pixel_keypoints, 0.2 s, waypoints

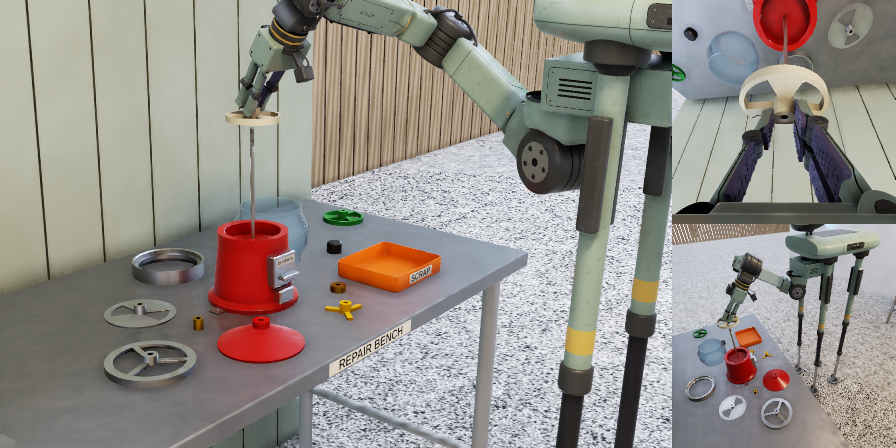R -145 -218 1582, -42 66 63, -71 19 -67, 23. Base. Camera 645, 2 -95 -30

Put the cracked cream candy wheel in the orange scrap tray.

R455224503436302500427303511 B500500500
